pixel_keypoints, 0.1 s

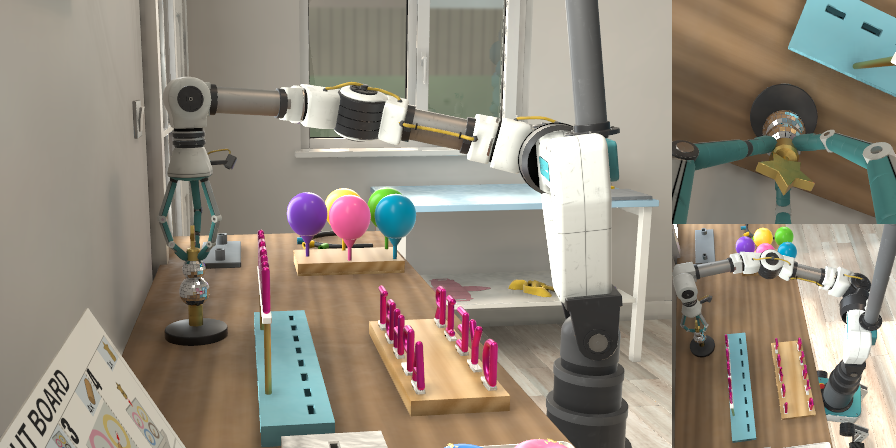R -268 56 1484, 1 98 18, 0 18 -98, 19, tips 0 -15 198, 14 8 199, -15 8 199. Base. Camera 493, 0 -98 -19

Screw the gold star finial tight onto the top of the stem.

R355448499363541493353544506t500513495i480494492m519487492 B500500500
